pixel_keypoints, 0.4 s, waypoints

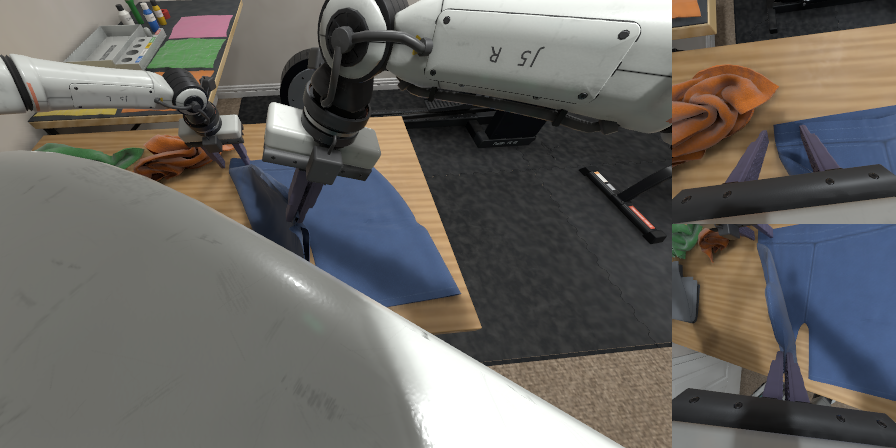R -65 -18 403, -35 53 77, 93 11 34, 4. L -291 -178 713, -4 26 97, 99 -11 7, 58. Base. Head 32 57. Camera 1329, 0 -54 -84

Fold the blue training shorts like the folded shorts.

R480400499449480498467483502 L382374513413408511386412511
